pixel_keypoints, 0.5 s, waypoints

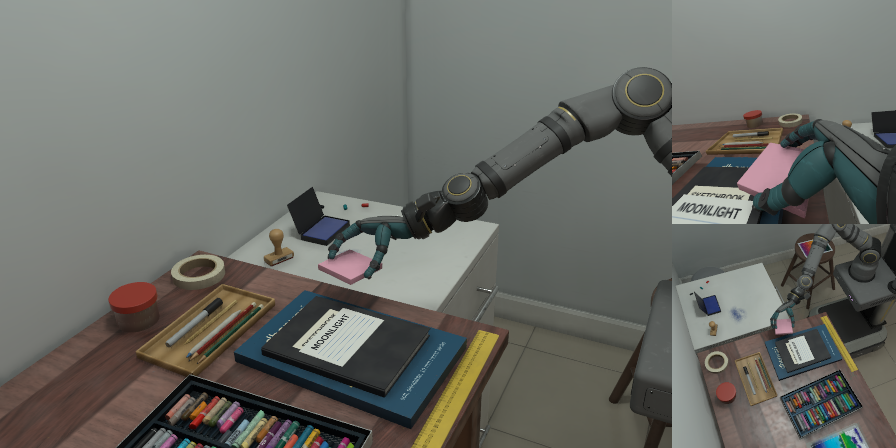R 24 64 1075, -56 80 -22, -73 -34 60, 69, tips 13 -1 104, 17 76 105, 4 84 105. Camera 1390, -6 -89 -45

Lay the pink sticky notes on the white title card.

R534525429528638420480613408t500502500i500500500m500497500
